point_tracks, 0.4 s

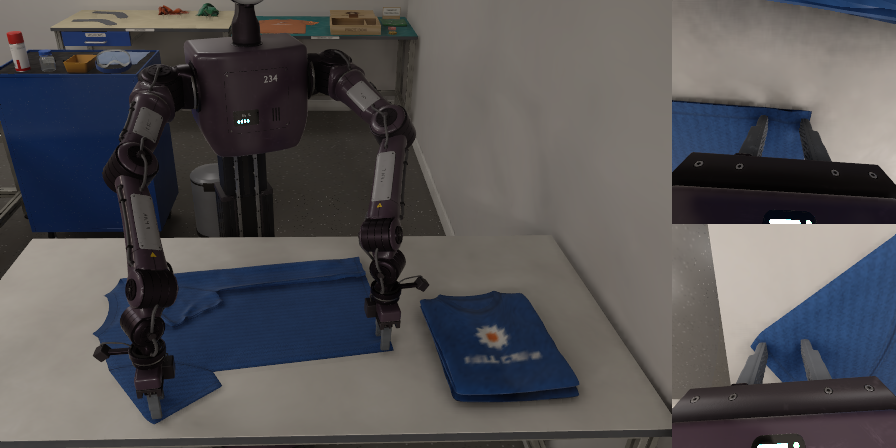R -368 370 1228, -1 87 50, -17 -49 85, 42. L 111 271 1412, -2 87 50, 17 50 -85, 40. Base. Camera 1753, 1 -87 -50
0: (148.3, 358.6, 1.169)
1: (155.3, 413.9, 1.202)
2: (157.9, 391.4, 1.255)
10: (384.4, 296.5, 1.352)
11: (384.5, 345.5, 1.387)
12: (378.7, 328.9, 1.438)
base: (0.000, 0.000, 0.000)

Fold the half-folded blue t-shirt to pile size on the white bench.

0: (148.4, 359.4, 1.170)
1: (155.3, 414.5, 1.204)
2: (157.9, 392.0, 1.256)
10: (384.5, 297.2, 1.353)
11: (384.8, 346.6, 1.386)
12: (378.6, 329.2, 1.440)
